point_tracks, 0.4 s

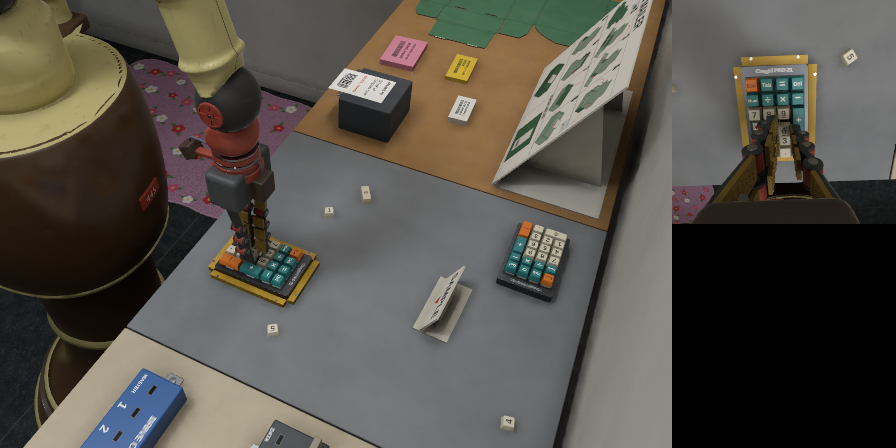R -134 33 944, -1 67 74, -43 66 -61, 14. Base. Camera 779, 0 -67 -74
0: (241.0, 189.0, 0.855)
1: (254.9, 236.6, 0.954)
2: (243.5, 251.7, 0.933)
base: (0.000, 0.000, 0.000)

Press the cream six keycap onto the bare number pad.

0: (241.6, 192.2, 0.860)
1: (254.7, 240.2, 0.958)
2: (244.7, 253.3, 0.940)
